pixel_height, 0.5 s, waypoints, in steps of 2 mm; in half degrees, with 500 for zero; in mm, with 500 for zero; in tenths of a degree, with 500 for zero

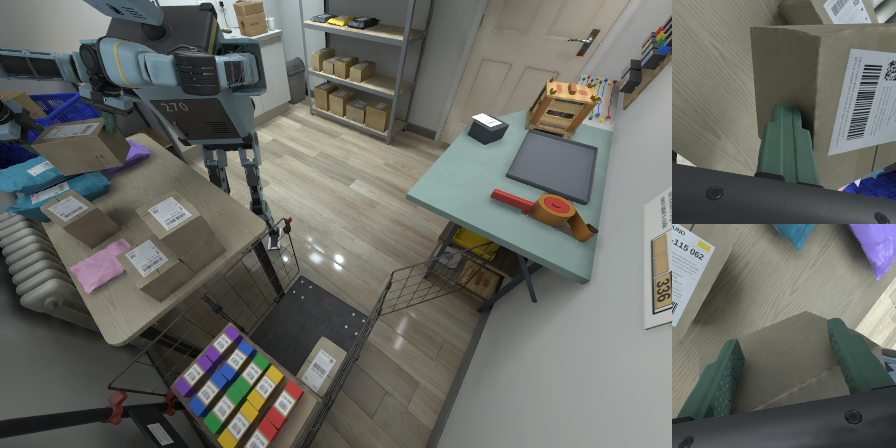R -940 405 680, -17 91 37, -26 -41 88, 66. L -751 394 740, -43 88 -21, -90 -44 -4, 0. Base. Camera 1490, -1 77 64, 100 2 0

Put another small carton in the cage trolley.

R044142543500500500499 L109128549499500502501 B504505505
